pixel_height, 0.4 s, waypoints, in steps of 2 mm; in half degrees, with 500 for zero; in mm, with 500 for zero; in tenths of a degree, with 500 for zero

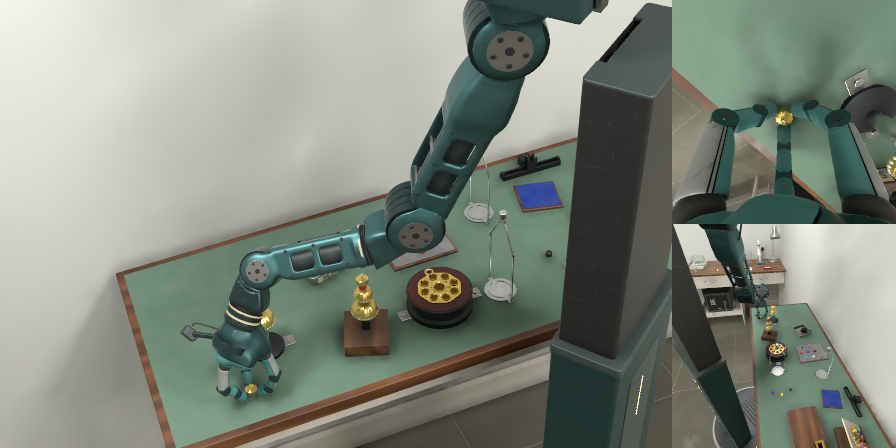R -256 1343 1150, 0 100 0, 69 0 72, 22, tips 0 -19 152, 16 9 153, -17 10 153. Base. Camera 2179, -5 65 76, 100 8 0

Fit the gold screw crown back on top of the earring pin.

R249386418500501500481t500505499i493496498m507496498 B500500500
